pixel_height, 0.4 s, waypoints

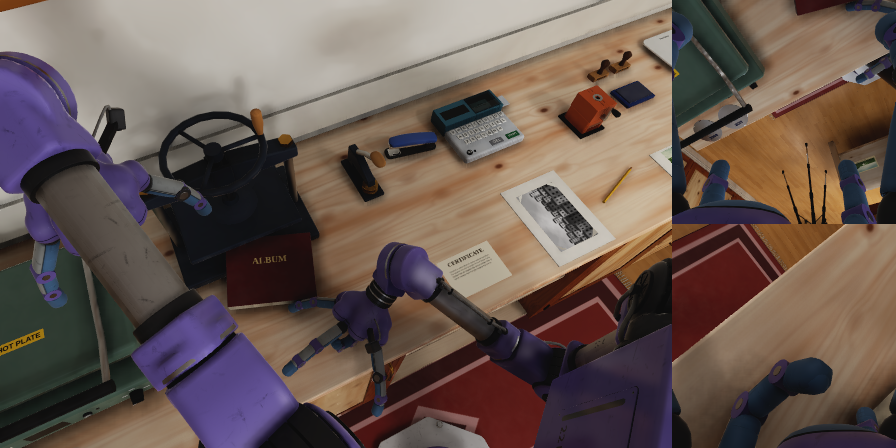R -16 955 225, -55 67 -51, -62 8 78, 195, tips 0 -142 158, 140 0 161, 0 140 161, 26 0 113. L -280 545 279, 0 100 1, 77 0 64, 195, tips 0 110 179, 110 0 179, 0 -110 179, -110 0 179. Camera 979, 0 86 51, 100 0 0

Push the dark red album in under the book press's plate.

R320340028502501500500t500499500i500500500m499499500r500500500 L133248434
